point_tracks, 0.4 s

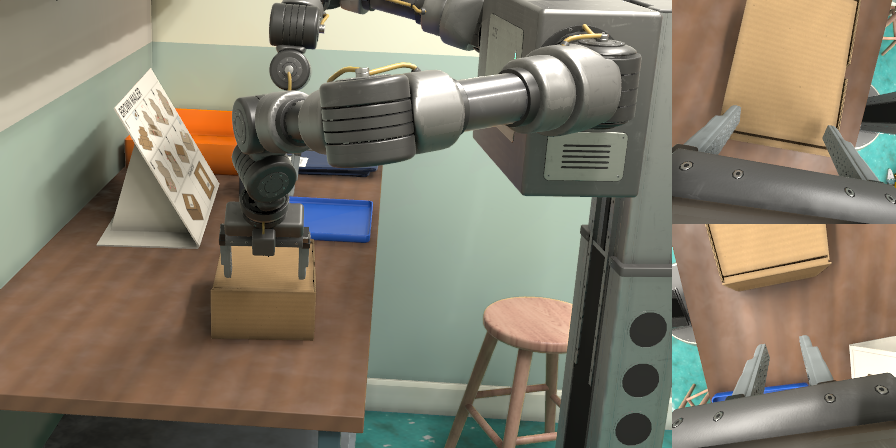R -105 -65 1790, -12 99 12, -99 -11 -11, 38. L -107 68 1511, -4 69 72, 100 3 4, 100. Base. Camera 653, 4 -95 -32
0: (284.0, 119.7, 1.776)
1: (292.3, 188.6, 1.793)
2: (260.0, 184.9, 1.787)
10: (263.6, 211.9, 1.425)
11: (304.0, 268.8, 1.513)
12: (224.3, 266.9, 1.509)
base: (0.000, 0.000, 0.000)

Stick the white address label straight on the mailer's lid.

0: (290.9, 106.3, 1.869)
1: (290.9, 172.3, 1.889)
2: (260.9, 165.2, 1.880)
10: (261.5, 222.8, 1.442)
11: (301.6, 277.6, 1.531)
12: (222.8, 275.9, 1.527)
base: (0.000, 0.000, 0.001)
